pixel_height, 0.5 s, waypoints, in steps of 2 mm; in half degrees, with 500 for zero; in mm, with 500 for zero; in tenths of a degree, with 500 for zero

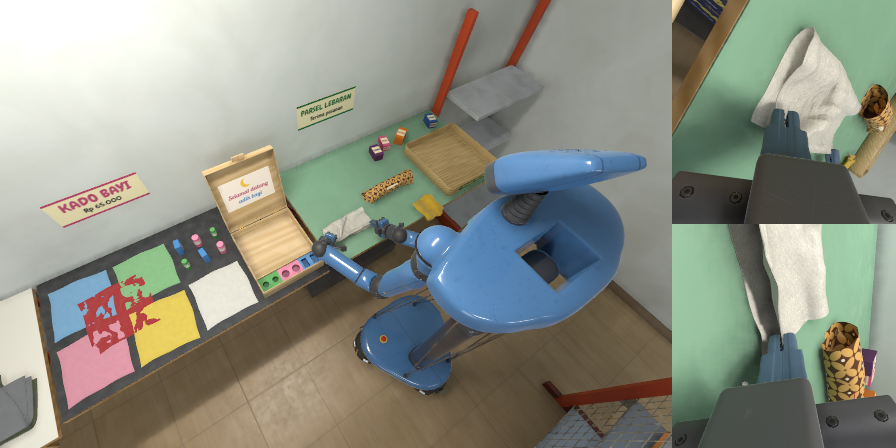R 270 1447 950, -44 58 69, -31 -82 48, 2. L 62 1442 842, 30 70 64, 30 -71 63, 2. Base. Camera 2323, 4 84 54, 100 -5 0

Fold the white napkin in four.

R372220441500500500516 L333237443500500500516
